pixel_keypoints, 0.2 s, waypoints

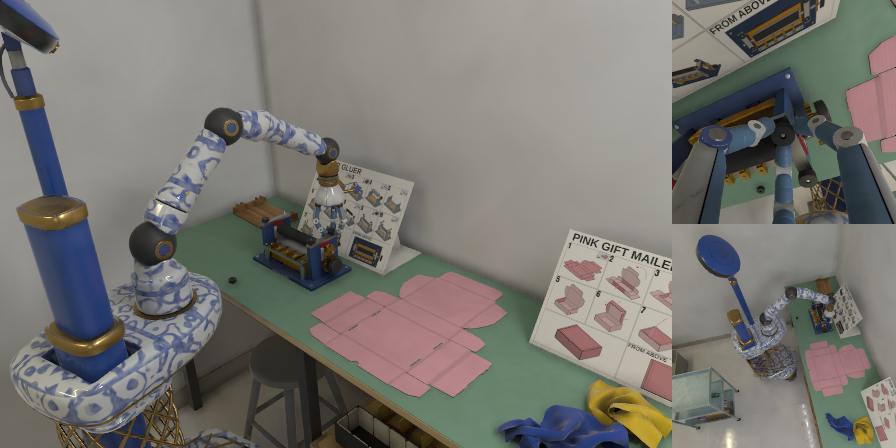R -13 16 1754, 5 90 43, -19 43 -88, 24, tips 0 -19 146, 17 10 147, -18 10 146. Base. Camera 915, -6 -90 -43

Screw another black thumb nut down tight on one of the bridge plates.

R492452500492502502497512498t500497500i504501501m498502500 B500500500
